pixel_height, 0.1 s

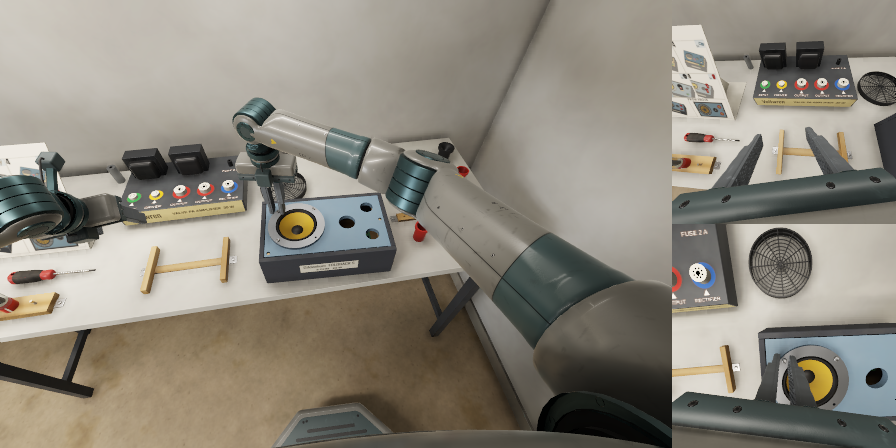R -155 588 515, 0 100 0, 100 0 -8, 16. L -479 512 403, -20 82 54, 94 0 35, 78. Base. Camera 723, 0 79 62, 100 0 0

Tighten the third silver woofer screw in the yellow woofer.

R276207135500426500500 L118223211 B500500500
